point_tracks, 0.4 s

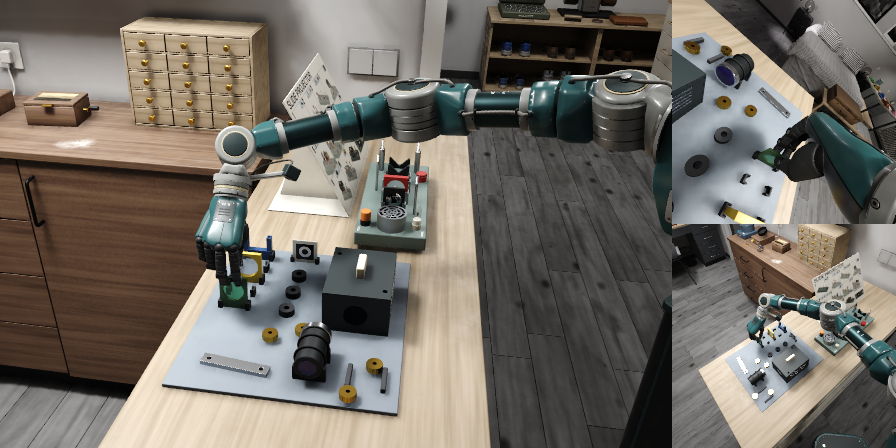R -178 92 1100, -3 88 48, -14 47 -87, 0, tips 15 39 124, 24 53 126, 6 54 125, -10 40 62, -21 40 56. Base. Camera 695, 2 -87 -49
0: (229.2, 215.0, 1.042)
1: (234.2, 272.5, 1.109)
2: (231.0, 278.8, 1.091)
3: (0.015, 0.039, 0.124)
4: (0.024, 0.053, 0.126)
5: (0.006, 0.054, 0.125)
6: (-0.010, 0.040, 0.062)
7: (-0.021, 0.040, 0.056)
base: (0.000, 0.000, 0.000)

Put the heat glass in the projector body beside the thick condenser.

0: (229.0, 212.4, 1.041)
1: (234.0, 270.2, 1.107)
2: (230.8, 276.5, 1.090)
3: (0.018, 0.059, 0.115)
4: (0.021, 0.041, 0.121)
5: (0.005, 0.044, 0.120)
6: (-0.010, 0.041, 0.058)
7: (-0.021, 0.040, 0.053)
